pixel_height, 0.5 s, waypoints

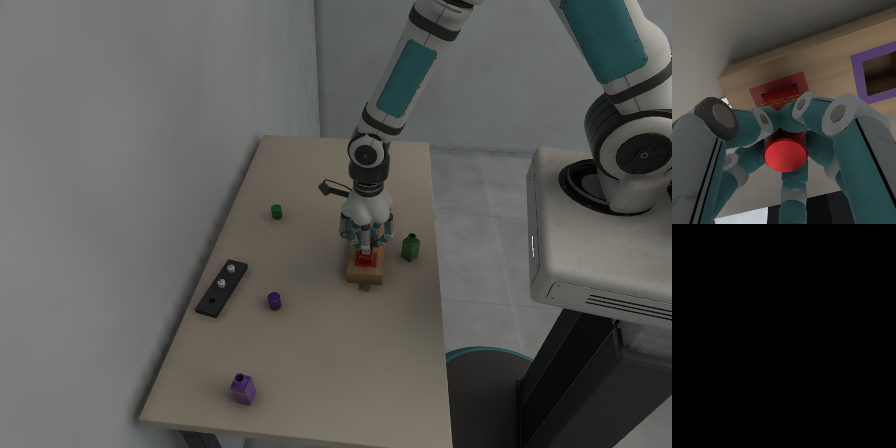R 55 679 665, 1 100 0, 98 -1 18, 21, tips 0 -17 147, 14 -11 145, 15 12 146, -4 19 146, -18 -3 146. Base. Camera 771, -1 68 73, 100 2 0

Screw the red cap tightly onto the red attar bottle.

R366241092500503500501t500499500i501500500m500501500r499501500l499500500 B500500500
